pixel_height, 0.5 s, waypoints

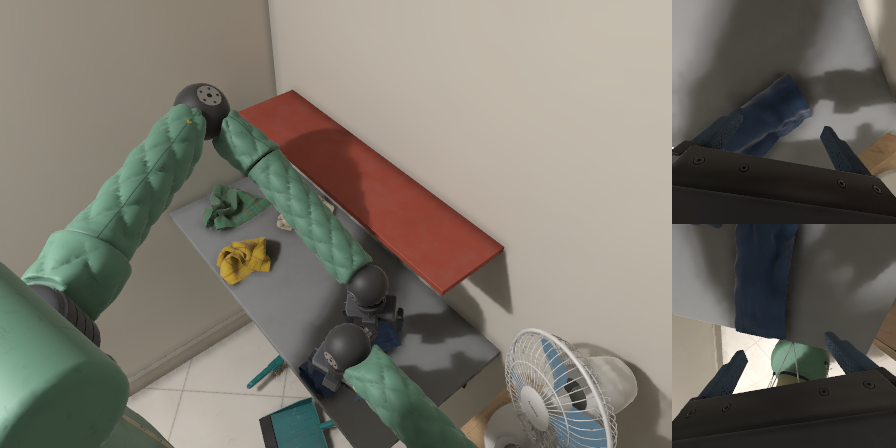R -1 1064 537, -11 98 16, 86 17 -48, 108. L 95 1073 693, 14 97 18, 98 -11 -17, 108. Base. Camera 1164, 0 72 69, 100 0 0

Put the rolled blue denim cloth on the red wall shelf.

R320368085484533493500 L383318080513562503500
